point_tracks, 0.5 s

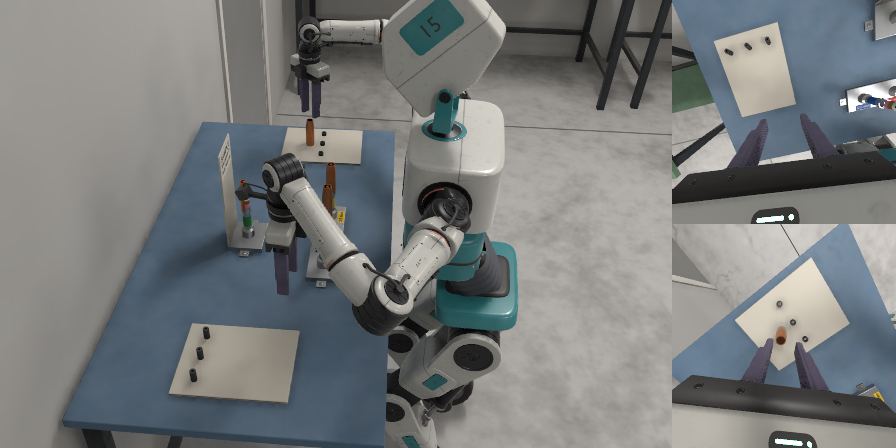R -78 -349 2106, -1 79 62, 65 47 -59, 40. L -100 109 1407, -1 78 62, 18 -61 77, 61. Base. Camera 2008, 1 -78 -62
0: (309.0, 73.7, 2.032)
1: (303.5, 106.0, 2.124)
2: (315.9, 113.3, 2.088)
10: (284.6, 230.8, 1.333)
11: (290.9, 263.4, 1.438)
12: (281.7, 289.6, 1.376)
base: (0.000, 0.000, 0.000)

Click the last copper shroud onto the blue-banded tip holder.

0: (308.8, 75.6, 2.043)
1: (302.4, 107.9, 2.133)
2: (316.1, 114.6, 2.101)
10: (284.6, 231.0, 1.332)
11: (291.0, 263.6, 1.438)
12: (281.8, 289.8, 1.376)
